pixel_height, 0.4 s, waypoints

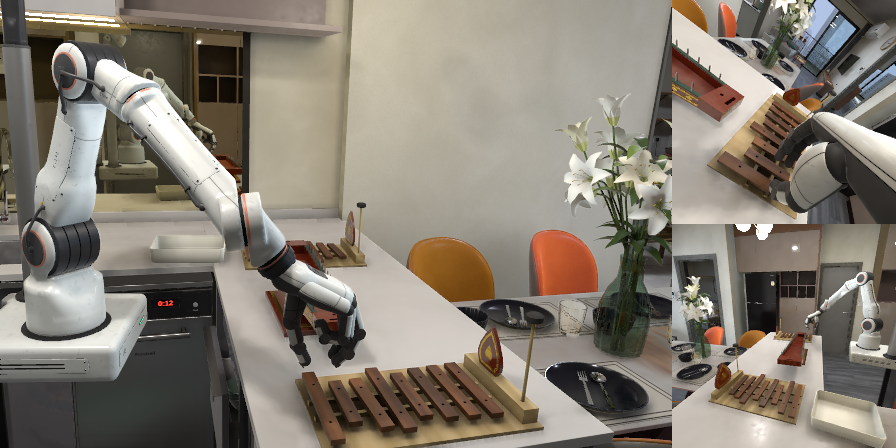R -5 465 912, 3 100 2, 96 -3 27, 34, tips 22 39 177, 34 94 178, 9 94 178, -14 57 93, -30 55 85. Base. Camera 589, 1 24 97, 100 -5 0

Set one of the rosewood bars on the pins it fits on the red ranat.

R319383066500500499501t500500500i500499500m500500500r500500500l501500500
